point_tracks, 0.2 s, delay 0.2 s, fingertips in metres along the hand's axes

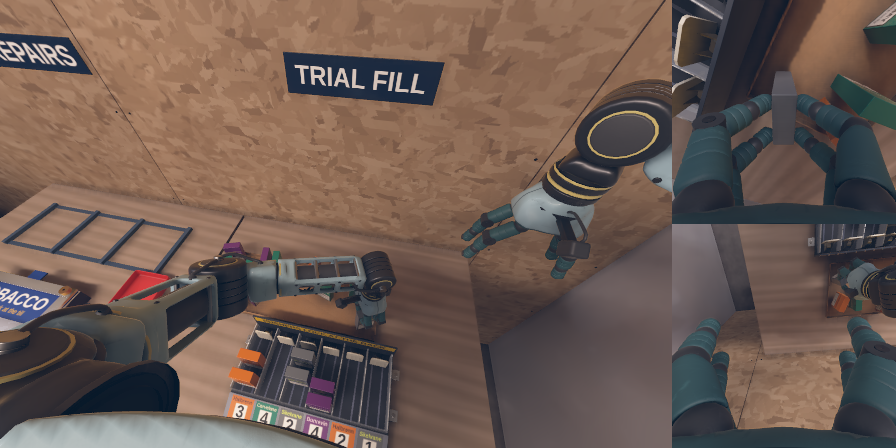R 288 47 414, 0 66 75, -95 -22 20, 112, tips 19 -66 131, 19 66 131, -19 66 131, -19 -66 131. L 87 245 700, 0 66 76, -29 -72 63, 17, tips 19 17 130, 19 -17 130, -19 -17 130, -19 16 131. Base. Head 17 49. Camera 785, 0 -66 -75
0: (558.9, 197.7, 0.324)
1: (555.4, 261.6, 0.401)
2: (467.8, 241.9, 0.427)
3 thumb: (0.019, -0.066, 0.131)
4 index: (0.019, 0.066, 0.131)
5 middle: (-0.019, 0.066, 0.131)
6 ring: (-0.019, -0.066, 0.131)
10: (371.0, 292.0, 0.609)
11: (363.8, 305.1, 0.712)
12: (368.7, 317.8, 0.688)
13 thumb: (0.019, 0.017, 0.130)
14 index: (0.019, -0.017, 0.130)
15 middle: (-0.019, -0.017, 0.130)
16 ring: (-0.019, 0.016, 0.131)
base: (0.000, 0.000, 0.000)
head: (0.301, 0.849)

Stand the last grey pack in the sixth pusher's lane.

0: (558.9, 197.7, 0.324)
1: (555.4, 261.7, 0.401)
2: (467.7, 242.0, 0.427)
10: (375.7, 276.3, 0.542)
11: (368.3, 296.4, 0.639)
12: (371.4, 304.7, 0.624)
13 thumb: (0.019, 0.011, 0.129)
14 index: (0.019, -0.007, 0.127)
15 middle: (-0.019, -0.007, 0.127)
16 ring: (-0.019, 0.006, 0.127)
